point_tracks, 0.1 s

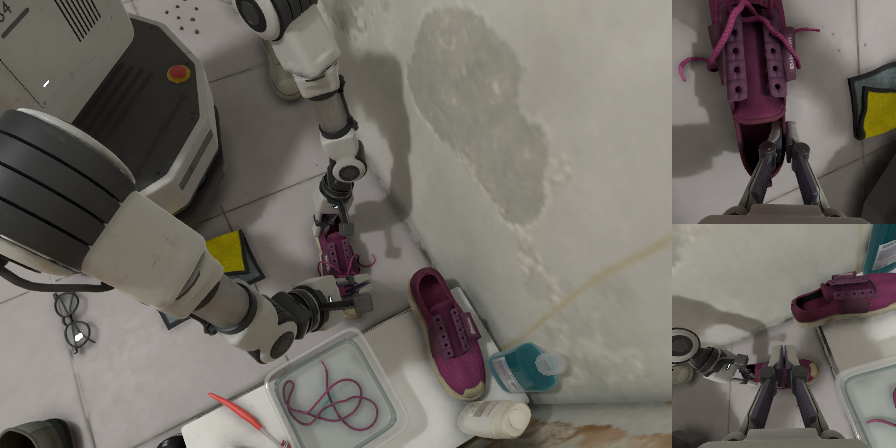R 40 101 713, 62 -15 77, 25 97 -1, 2. L -36 11 963, -26 61 75, -93 3 -35, 4. Camera 947, 5 -40 -91
0: (312.3, 304.5, 0.620)
1: (357.3, 276.6, 0.713)
2: (360.6, 289.3, 0.713)
10: (333.1, 193.0, 0.873)
11: (314.4, 228.1, 0.958)
12: (324.3, 227.8, 0.967)

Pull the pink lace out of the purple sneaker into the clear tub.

0: (312.3, 304.6, 0.621)
1: (357.4, 277.2, 0.713)
2: (360.5, 288.9, 0.713)
10: (332.9, 193.2, 0.875)
11: (314.9, 228.2, 0.961)
12: (323.3, 227.9, 0.968)
